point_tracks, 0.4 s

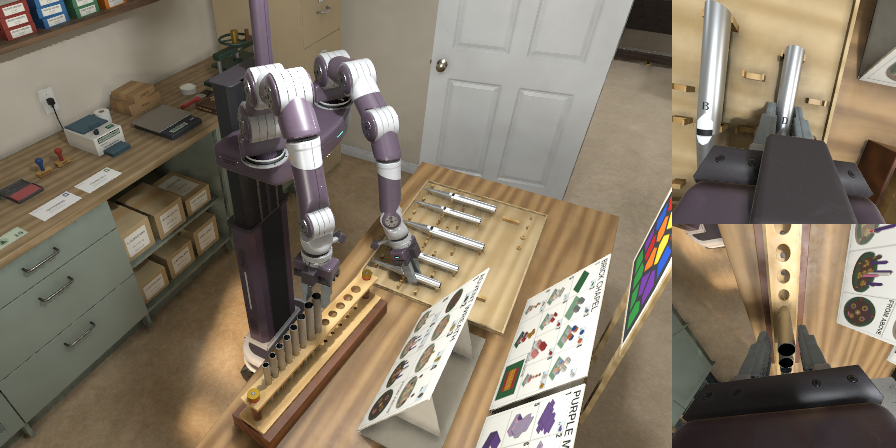R -47 177 1189, -3 81 58, 90 27 -34, 39. L 246 161 1559, 37 83 42, -49 56 -67, 23. Base. Camera 1147, 0 -77 -63
0: (315.7, 258.2, 1.120)
1: (304.8, 292.8, 1.200)
2: (326.6, 300.8, 1.179)
10: (401.2, 243.3, 1.508)
11: (410.4, 278.7, 1.544)
12: (415.8, 270.0, 1.573)
base: (0.000, 0.000, 0.000)

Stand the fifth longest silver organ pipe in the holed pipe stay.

0: (324.1, 235.5, 1.115)
1: (313.4, 268.8, 1.203)
2: (333.7, 278.6, 1.178)
10: (399.6, 229.4, 1.478)
11: (410.7, 266.7, 1.502)
12: (416.4, 260.1, 1.526)
